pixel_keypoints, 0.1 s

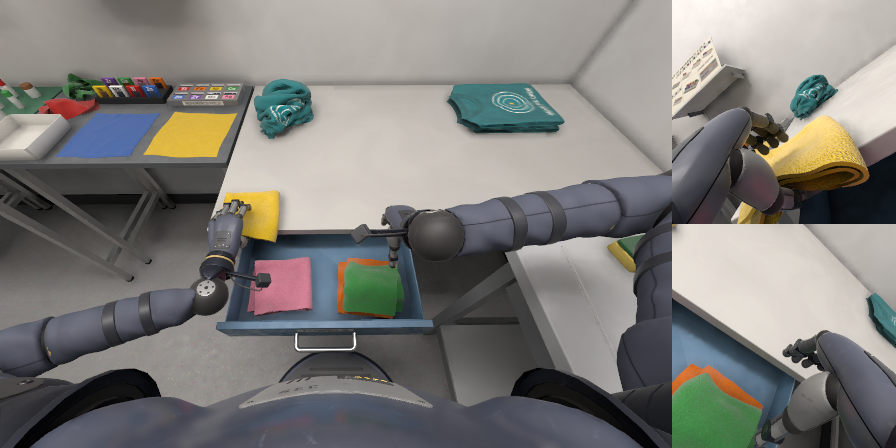R 123 38 563, 0 56 83, 0 -83 56, 94, tips 15 -8 124, 21 101 126, 4 101 126, -13 101 122, -28 100 105. L -233 -3 645, 0 -21 98, 1 98 21, 59, tips 15 -11 125, 21 -84 125, 4 -86 125, -12 -82 122, -27 -83 110. Base. Head 0 56. Camera 1375, 0 -56 -83

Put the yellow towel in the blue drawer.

R564476500555559496549491503t500500500i500500500m500499500l500501500 L390511491411516491410476496t500497500i500505500m500505500r500505500l500502499 B500500500
